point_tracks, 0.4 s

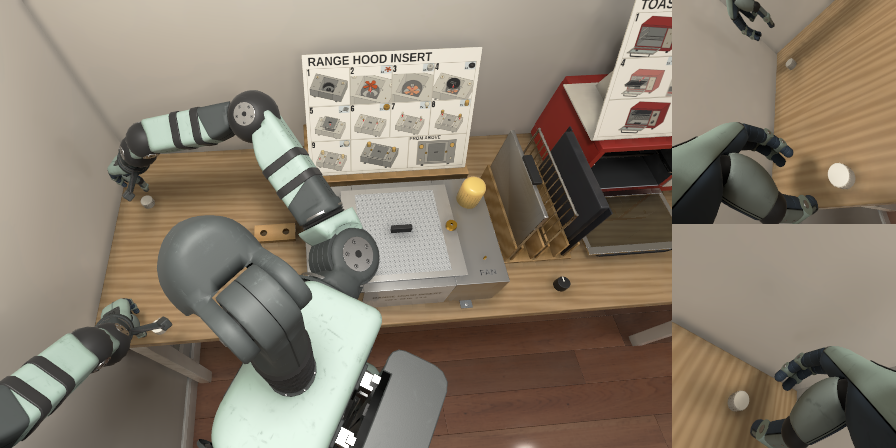R -496 -97 988, 1 42 91, -94 -31 15, 44, tips 12 11 104, 20 67 106, 5 67 105, -8 34 55. L -428 212 862, 0 49 87, 58 71 -40, 44, tips 13 -11 105, 20 -67 105, 5 -67 105, -8 -34 56. Base. Camera 975, 1 -49 -87
0: (108.5, 156.2, 0.879)
1: (145.1, 187.6, 0.983)
2: (122.8, 180.1, 0.993)
3: (0.012, 0.011, 0.104)
4: (0.020, 0.067, 0.106)
5: (0.005, 0.067, 0.105)
6: (-0.008, 0.034, 0.055)
10: (109.0, 303.8, 0.757)
11: (142.0, 333.7, 0.849)
12: (130.7, 309.8, 0.874)
13: (0.013, -0.011, 0.105)
14: (0.020, -0.067, 0.105)
15: (0.005, -0.067, 0.105)
16: (-0.008, -0.034, 0.056)
base: (0.000, 0.000, 0.000)

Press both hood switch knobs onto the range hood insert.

0: (116.2, 159.0, 0.965)
1: (147.2, 190.9, 1.064)
2: (127.8, 182.5, 1.077)
10: (123.6, 304.1, 0.796)
11: (153.6, 332.1, 0.889)
12: (142.2, 309.2, 0.913)
15: (0.005, -0.068, 0.106)
